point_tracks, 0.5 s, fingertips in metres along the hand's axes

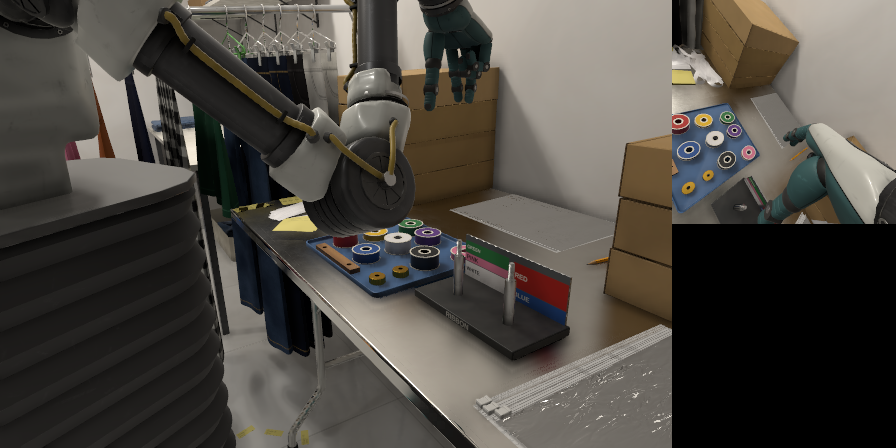R 167 -188 695, 6 94 34, 60 -30 74, 96, tips 15 -12 123, 23 106 124, 6 106 125, -10 40 66, -21 39 60. Base. Camera 384, -6 -94 -34
0: (448.8, 9.4, 0.655)
1: (429.2, 101.4, 0.652)
2: (462.4, 93.5, 0.738)
3 thumb: (0.015, -0.012, 0.123)
4 index: (0.023, 0.106, 0.124)
5 middle: (0.006, 0.106, 0.125)
6 ring: (-0.010, 0.040, 0.066)
7 little: (-0.021, 0.039, 0.060)
base: (0.000, 0.000, 0.000)

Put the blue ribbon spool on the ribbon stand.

0: (447.6, 8.3, 0.652)
1: (428.0, 100.8, 0.650)
2: (461.5, 92.8, 0.735)
5 middle: (0.005, 0.106, 0.125)
base: (0.021, -0.003, 0.022)
